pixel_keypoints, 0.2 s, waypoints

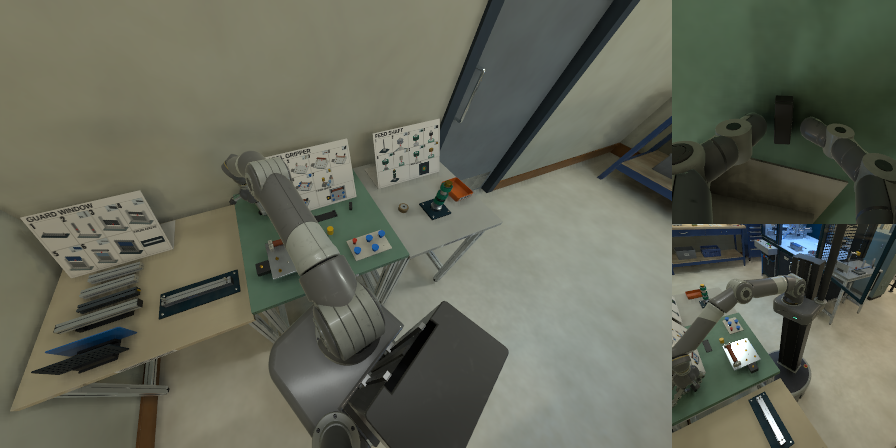R -373 -77 1126, 9 54 84, -62 -63 47, 29, tips 0 -28 176, 30 122 159, 0 25 178, -30 125 157. Base. Head -45 53. Camera 883, 0 -60 -80

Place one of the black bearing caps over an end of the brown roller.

R416454504428480507424474500t500504500i500503497m500494500r500501500 B500500500
